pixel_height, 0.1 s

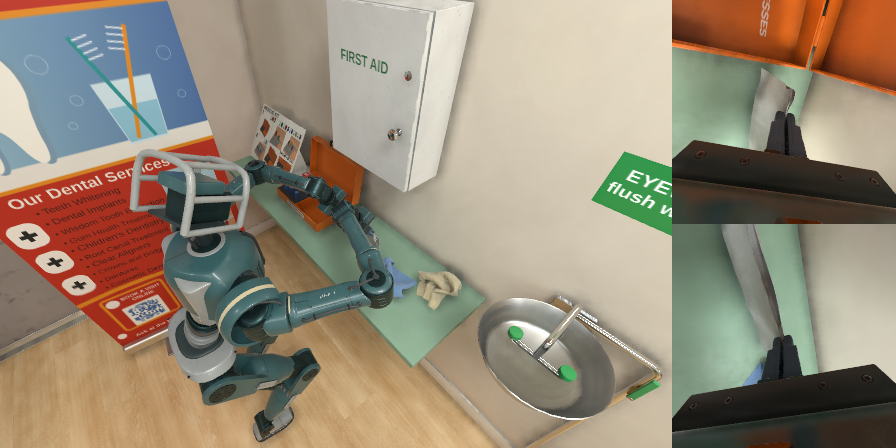R 98 824 822, 48 81 34, 65 -59 48, 2. L 4 823 950, 48 81 35, 65 -59 48, 2. Base. Camera 935, -3 69 73, 100 4 0

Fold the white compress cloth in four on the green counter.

R367234103502499497498 L341212103502500498498 B500500500
